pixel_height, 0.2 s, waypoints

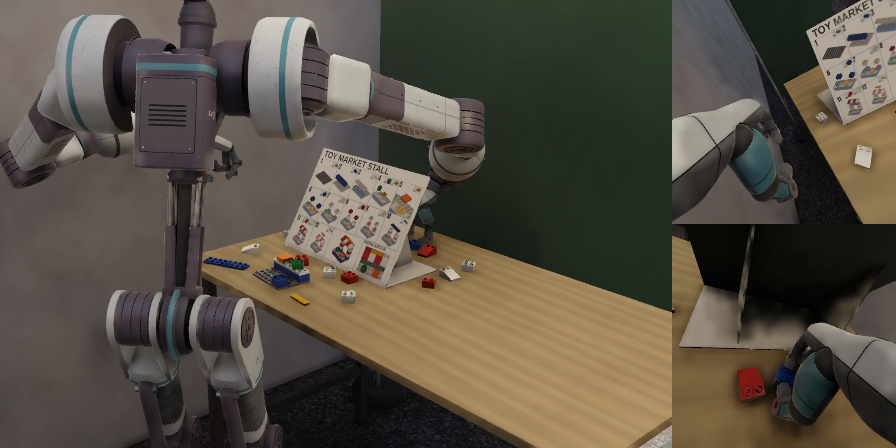R 215 819 2235, 4 99 -12, -99 2 -16, 13, tips 24 34 133, 26 80 135, 9 54 86. L -337 654 2337, 6 99 -11, -75 -3 -66, 24, tips 24 -27 133, 25 -89 135, 9 -55 92. Base. Camera 826, 0 32 95, 100 0 0

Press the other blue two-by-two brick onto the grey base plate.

R411246007500500500487t501511496i502488495m500500496 L219180172500500500501t500500500i500500500m500500500 B500500500
